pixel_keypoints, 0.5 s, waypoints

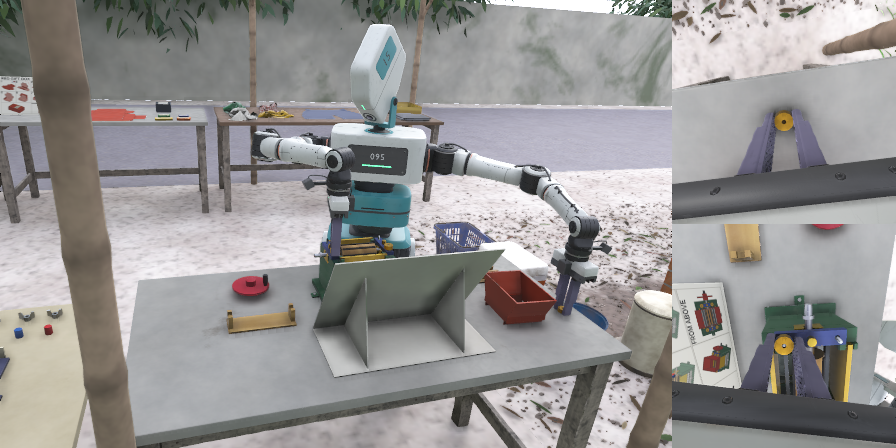R -3 70 1369, -6 93 38, -8 -38 92, 25. L 670 248 1435, -5 93 38, 29 37 -88, 24. Base. Camera 748, 5 -93 -37

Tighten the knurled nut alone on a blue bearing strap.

R500476500497538509499534491 L733570500726627507722621493 B500500500
